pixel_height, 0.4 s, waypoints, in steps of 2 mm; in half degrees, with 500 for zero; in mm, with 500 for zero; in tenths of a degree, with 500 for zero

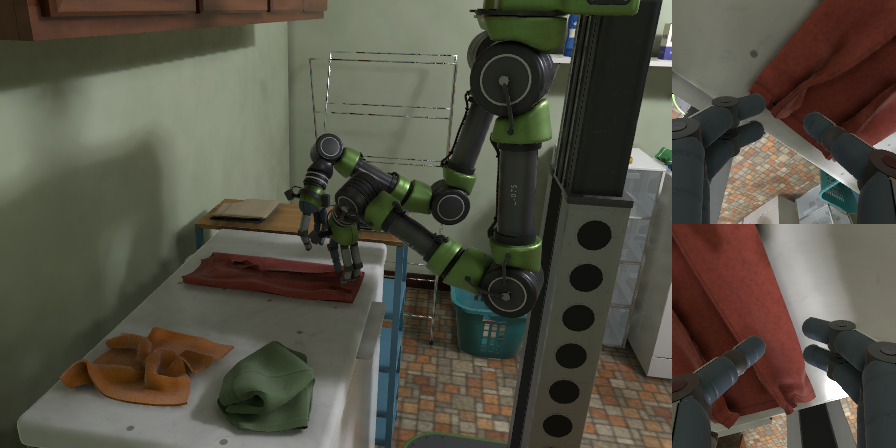R -50 568 1350, 1 100 0, 46 -1 89, 28, tips 0 -23 145, 12 22 147, -12 22 147. L 26 574 1185, 3 99 11, -46 -9 88, 29, tips 0 24 145, 12 -22 146, -12 -22 146. Base. Camera 1496, 1 36 93, 100 -2 0

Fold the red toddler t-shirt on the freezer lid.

R352257453486550501499t500501500i500500500m500500500 L342277452500500500501t500500500i500500500m500500500 B500500500
